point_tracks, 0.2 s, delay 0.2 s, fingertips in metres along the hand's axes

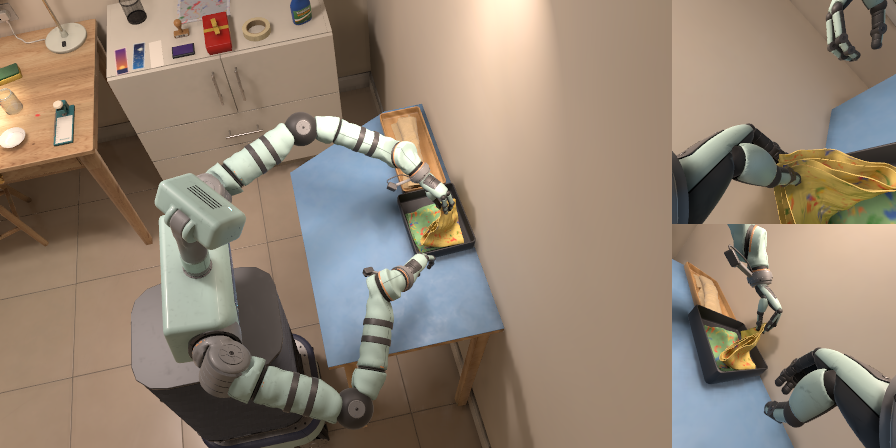R 229 120 1631, 33 28 90, 66 -75 -2, 21, tips 13 23 104, 18 57 105, 3 56 105. L 308 -42 1743, 39 67 64, -69 -24 68, 1, tips 13 -31 106, 17 -45 106, 4 -44 107. Base. Camera 1616, -9 -52 -85
0: (410.8, 258.1, 1.523)
1: (415.8, 274.0, 1.632)
2: (426.0, 262.5, 1.631)
3 thumb: (0.013, 0.023, 0.104)
4 index: (0.018, 0.057, 0.105)
5 middle: (0.003, 0.056, 0.105)
10: (431.3, 178.2, 1.667)
11: (440.3, 207.5, 1.751)
12: (446.4, 209.2, 1.736)
13 thumb: (0.013, -0.031, 0.106)
14 index: (0.017, -0.045, 0.106)
15 middle: (0.004, -0.044, 0.107)
base: (0.000, 0.000, 0.000)

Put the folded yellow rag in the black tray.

0: (410.8, 258.2, 1.523)
1: (415.7, 274.2, 1.632)
2: (426.1, 262.4, 1.631)
3 thumb: (0.013, 0.022, 0.105)
4 index: (0.018, 0.056, 0.105)
5 middle: (0.003, 0.057, 0.105)
10: (433.0, 178.9, 1.669)
11: (440.4, 207.5, 1.756)
12: (446.2, 209.3, 1.743)
13 thumb: (0.014, -0.048, 0.101)
14 index: (0.017, -0.037, 0.103)
15 middle: (0.004, -0.036, 0.103)
